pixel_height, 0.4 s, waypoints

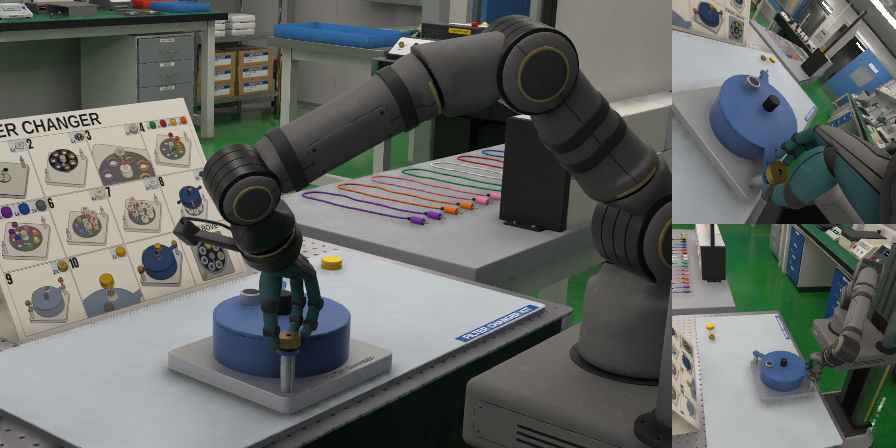R -36 436 1159, 0 100 -1, 55 1 84, 34, tips 12 16 105, 20 63 106, 5 63 105. Base. Camera 537, 1 26 97, 100 -4 0

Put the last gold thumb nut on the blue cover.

R287333101500461500499t500500500i500500500m500500500 B500500500
